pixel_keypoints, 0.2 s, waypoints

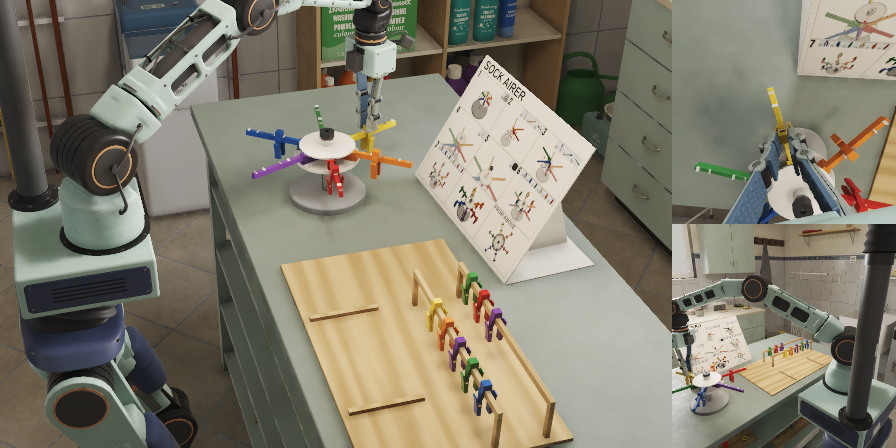R 67 -217 2104, -2 83 56, 61 45 -65, 14. Base. Camera 1980, 0 -83 -55

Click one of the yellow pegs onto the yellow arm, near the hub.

R532267500523339502539352498 B500500500
